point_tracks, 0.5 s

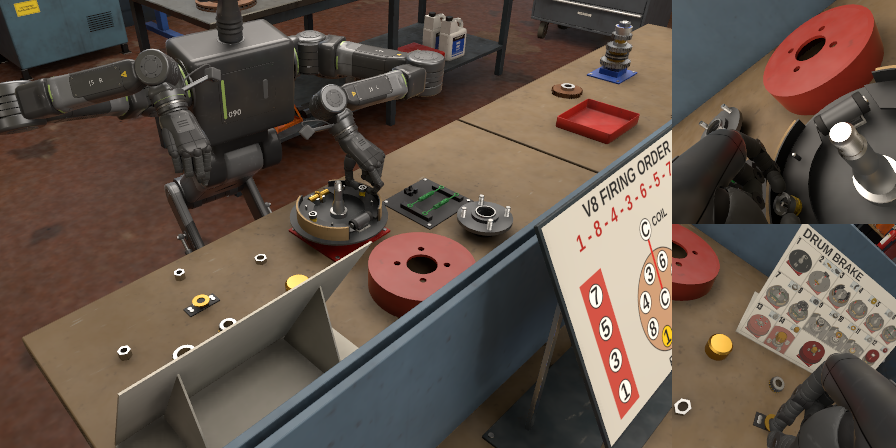R -265 -89 1169, 3 81 58, 53 48 -70, 0, tips 15 39 124, 17 51 125, 6 44 68, -10 41 61, -21 40 55. L 67 -75 1383, 7 83 56, -78 -31 55, 12, tips 19 -27 107, 18 -63 108, 6 -45 63, -10 -43 56, -22 -42 51. Base. Camera 1639, -3 -81 -58
0: (191.0, 122.8, 1.099)
1: (199.5, 175.8, 1.176)
2: (203.3, 180.1, 1.162)
3: (0.015, 0.039, 0.124)
4: (0.017, 0.051, 0.125)
5: (0.006, 0.044, 0.068)
6: (-0.010, 0.041, 0.061)
7: (-0.021, 0.040, 0.055)
10: (361.4, 145.1, 1.316)
11: (358.1, 189.2, 1.392)
12: (368.9, 192.9, 1.375)
13: (0.019, -0.027, 0.107)
14: (0.018, -0.063, 0.108)
15: (0.006, -0.045, 0.063)
16: (-0.010, -0.043, 0.056)
17: (-0.022, -0.042, 0.051)
base: (0.000, 0.000, 0.000)

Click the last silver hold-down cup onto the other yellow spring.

0: (191.0, 122.8, 1.099)
1: (199.4, 175.9, 1.176)
2: (203.2, 180.1, 1.162)
3: (0.015, 0.043, 0.123)
4: (0.018, 0.048, 0.124)
5: (0.006, 0.044, 0.069)
10: (361.2, 140.5, 1.309)
11: (357.9, 184.8, 1.386)
12: (368.5, 188.5, 1.369)
13: (0.018, -0.029, 0.107)
14: (0.018, -0.064, 0.108)
15: (0.006, -0.044, 0.073)
16: (-0.010, -0.041, 0.063)
17: (-0.021, -0.039, 0.056)
